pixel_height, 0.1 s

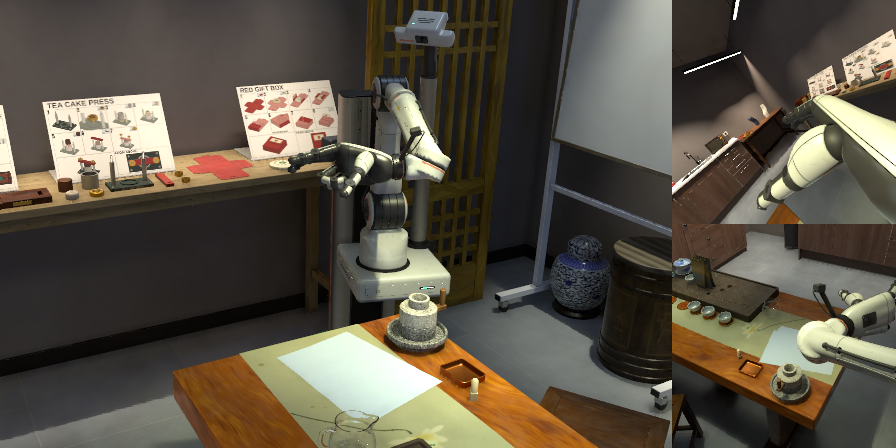R -26 541 1722, -67 23 -71, -74 -21 63, 136, tips 21 -16 175, 34 148 177, 9 149 178, -15 57 97, -31 54 93. Camera 926, 1 36 93, 100 -2 0

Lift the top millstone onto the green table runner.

R319177384t500500500i500501500m500500500r501500497l501501497
